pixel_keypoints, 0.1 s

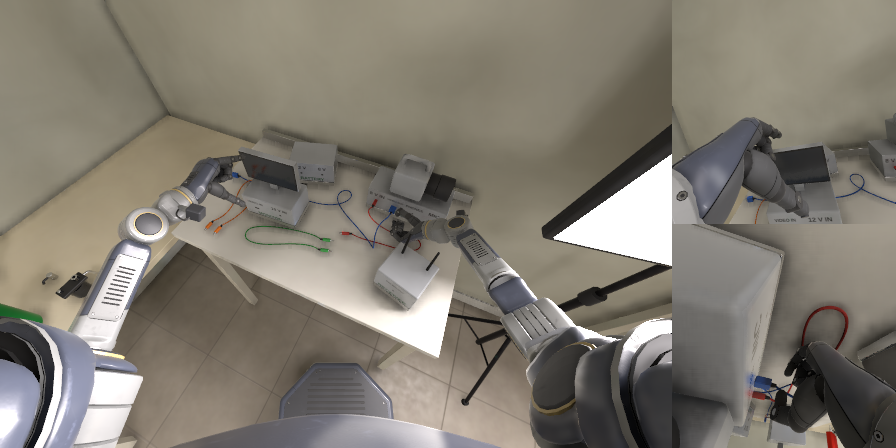R 192 -24 880, -68 -56 46, -8 69 72, 12, tips 17 28 107, 17 66 108, 6 43 74, -10 40 65, -21 39 59. L -236 -110 648, 50 -2 86, 0 100 2, 71, tips 15 12 123, 15 -104 124, 6 -43 75, -10 -40 66, -21 -39 60. Base. Head 0 56. Camera 777, 0 -56 -83

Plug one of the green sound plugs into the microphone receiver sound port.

R586516490557482496555489488t500499500i499501500m499500500r500500500l500500500 L361425509407461506407411509t500498501i500502501m500500500r500500500l500500500 B500500500
